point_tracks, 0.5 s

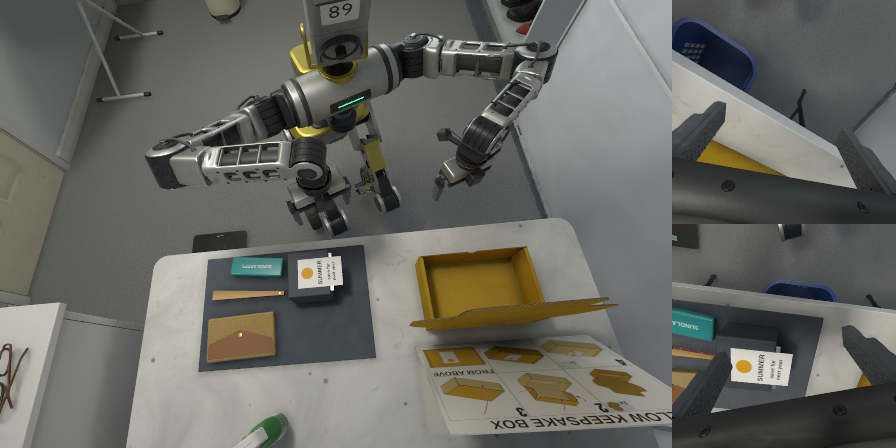R -30 -34 780, 9 39 91, 91 -41 9, 110. L 313 -97 860, 8 39 92, 91 -41 9, 110. Base. Camera 910, -8 -40 -91
0: (314.8, 182.6, 0.670)
1: (296.7, 219.7, 0.774)
2: (347.0, 197.3, 0.786)
10: (468.6, 159.2, 0.750)
11: (477.1, 175.7, 0.866)
12: (433.4, 195.7, 0.854)
base: (0.000, 0.000, 0.000)

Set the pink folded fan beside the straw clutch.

0: (314.7, 182.3, 0.670)
1: (296.6, 219.5, 0.774)
2: (346.9, 197.0, 0.786)
10: (468.5, 158.9, 0.750)
11: (477.1, 175.5, 0.866)
12: (433.3, 195.5, 0.853)
base: (0.074, 0.000, 0.001)
